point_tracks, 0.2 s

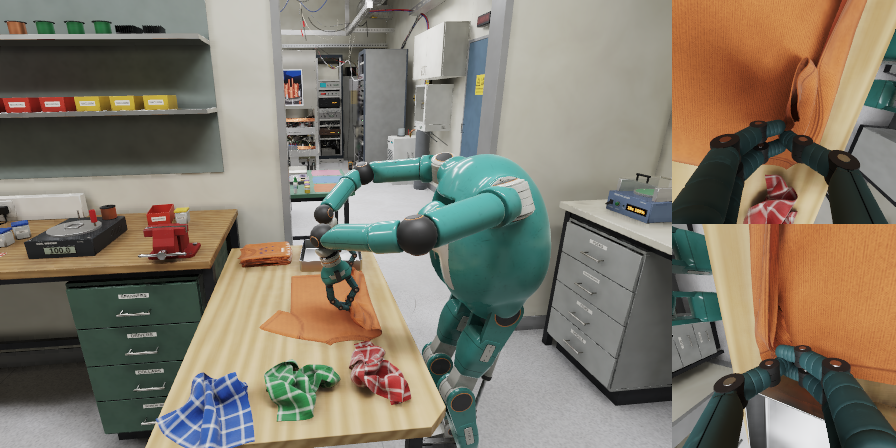R 51 165 1467, 41 85 32, -91 42 5, 0, tips 0 0 141, 12 -1 143, -12 4 145. L 33 244 1161, 30 89 34, 92 -36 13, 0, tips 0 4 141, 12 -7 144, -12 -4 144. Base. Camera 668, -2 -95 -32
0: (335.6, 239.8, 1.428)
1: (350.7, 265.0, 1.466)
2: (346.0, 267.1, 1.467)
3: (0.000, 0.000, 0.141)
4: (0.012, -0.001, 0.143)
5: (-0.012, 0.004, 0.145)
10: (333.8, 269.6, 1.121)
11: (348.8, 301.9, 1.163)
12: (342.7, 304.5, 1.160)
13: (0.000, 0.004, 0.141)
14: (0.012, -0.007, 0.144)
15: (-0.012, -0.004, 0.144)
base: (0.000, 0.000, 0.000)

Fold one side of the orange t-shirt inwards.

0: (333.3, 241.4, 1.428)
1: (349.4, 265.9, 1.466)
2: (344.7, 268.2, 1.467)
3: (0.000, 0.020, 0.127)
4: (0.012, -0.015, 0.134)
5: (-0.012, -0.017, 0.133)
10: (327.6, 274.1, 1.124)
11: (343.6, 305.8, 1.166)
12: (337.6, 308.6, 1.163)
13: (0.000, -0.016, 0.128)
14: (0.012, 0.012, 0.135)
15: (-0.012, 0.013, 0.134)
